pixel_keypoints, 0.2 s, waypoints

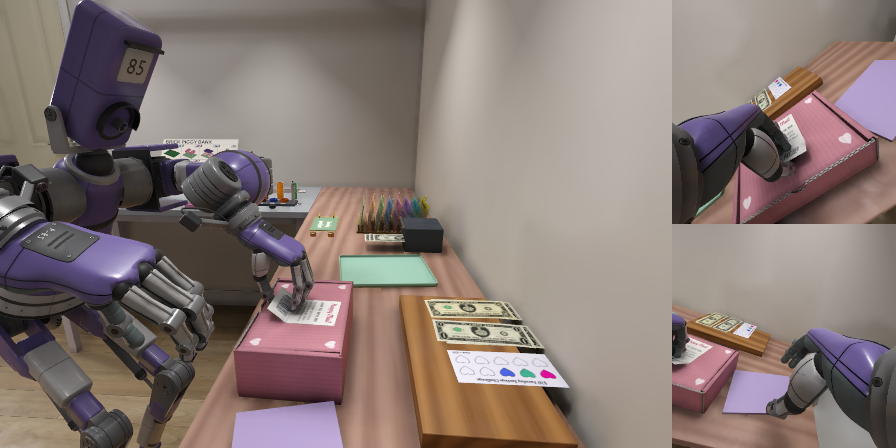R -164 104 347, 29 83 48, 95 -18 -27, 64, tips 15 8 125, 21 86 125, 4 87 126, -13 87 122. L -87 129 600, 5 96 28, -99 0 15, 17, tips 15 -30 124, 21 -62 126, 4 -62 125, -12 -62 122. Base. Camera 1170, 0 -96 -29

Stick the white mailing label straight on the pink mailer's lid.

R254507504297665500364654504t500500500i500501500m500500499r500499500 L446518499433617503459622503t500504500i500496500m499495500r500496500 B500500500
